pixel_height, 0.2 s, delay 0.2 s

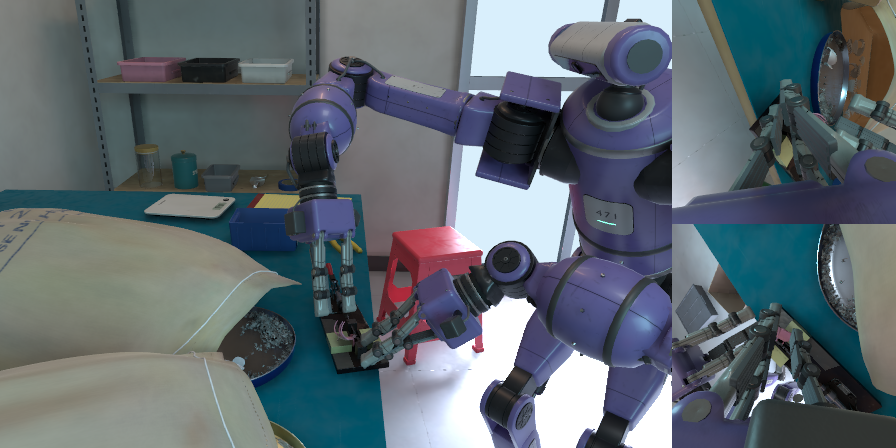R -6 432 744, 12 88 -47, -56 45 70, 19. L 67 489 692, -80 60 5, -60 -80 1, 6. Camera 528, 0 37 93, 100 -1 0

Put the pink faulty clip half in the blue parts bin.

R331299097502471515500 L374360019498499494501
